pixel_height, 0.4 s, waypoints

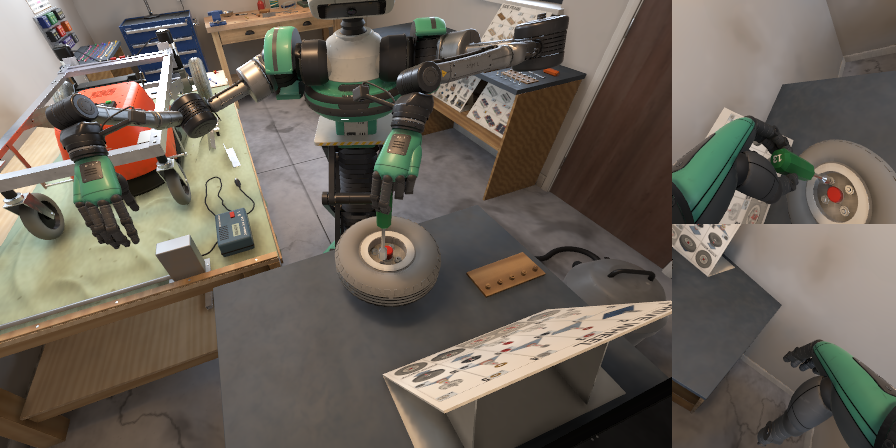R -448 409 471, 0 100 0, 39 0 -92, 95, tips 15 -8 124, 21 102 126, 4 102 125, -12 103 122, -27 100 104. L 71 400 483, -1 100 0, 41 0 91, 22, tips 15 -28 124, 24 -67 125, 6 -65 125, -10 -42 57, -22 -41 51. Base. Camera 690, -5 69 73, 100 7 0

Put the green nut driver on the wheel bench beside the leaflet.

R131221281500500500501t500499500i500501499m500500500l500501499 L388192309500499500485t501483495i499510497m500507497r500500500l500500500 B500500500
